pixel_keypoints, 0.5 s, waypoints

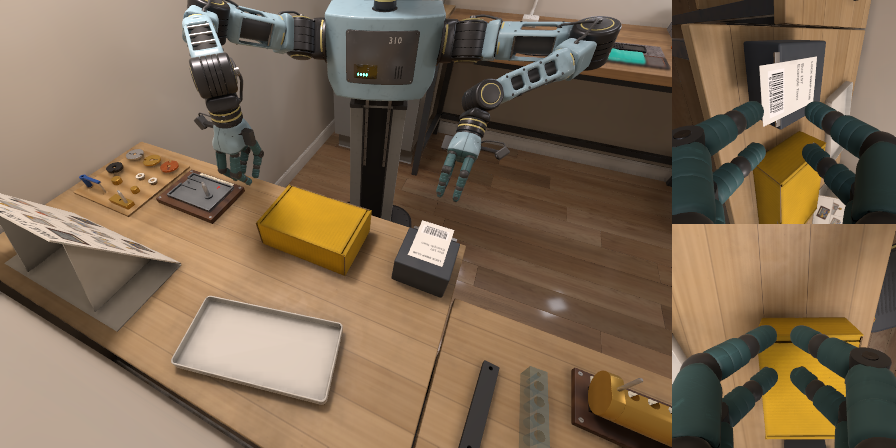R -208 -114 724, 3 67 74, 44 -68 59, 9, tips 19 -13 131, 19 13 131, -19 13 131, -19 -13 131. L 258 -73 726, -31 95 7, -33 -4 -94, 29, tips 19 23 131, 19 -23 131, -19 -23 131, -19 23 131. Base. Camera 647, -3 -67 -74

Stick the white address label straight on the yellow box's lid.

R394353500406428504411420496t500507497i500491497m500491497r500509497 L620414535603485540603486529t500499500i500501500m500501500r500498500 B500500500
